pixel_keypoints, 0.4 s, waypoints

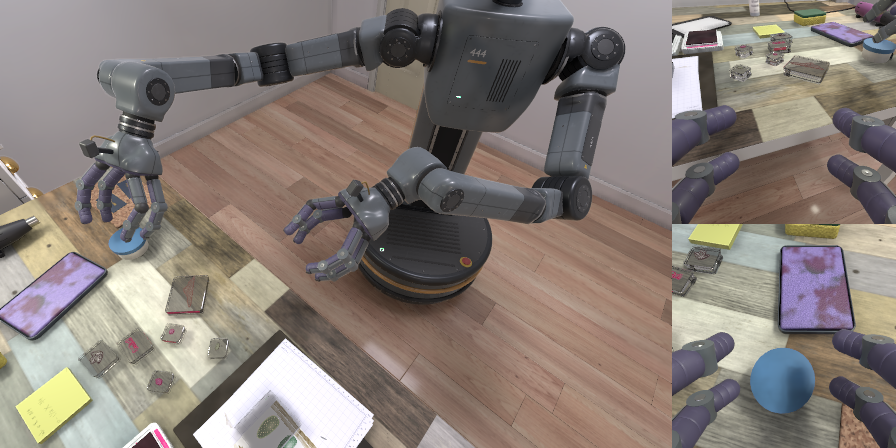R -429 -1 672, -30 94 17, -91 -34 23, 80, tips 22 -49 176, 22 49 176, -22 49 176, -22 -49 176. L -56 52 666, -82 57 1, -47 -69 55, 78, tips 22 49 176, 22 -49 176, -22 -49 176, -22 49 176. Camera 609, 4 -64 -77

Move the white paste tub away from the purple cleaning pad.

R296432522304533520265505522t500500500i500500500m500500500r500500500 L521486500459511503483569498t500500500i500500500m500500500r500500500
